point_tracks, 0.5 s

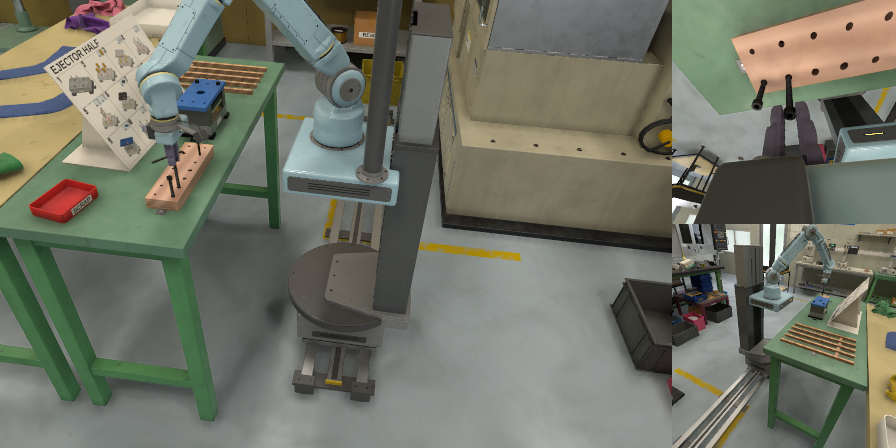R -398 -157 1214, -5 79 61, 13 -61 79, 12. Base. Camera 1597, 4 -77 -63
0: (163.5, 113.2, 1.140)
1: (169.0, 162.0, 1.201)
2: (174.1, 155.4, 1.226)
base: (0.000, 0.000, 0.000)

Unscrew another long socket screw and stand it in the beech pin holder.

0: (164.5, 118.4, 1.148)
1: (170.3, 166.1, 1.211)
2: (174.6, 160.5, 1.233)
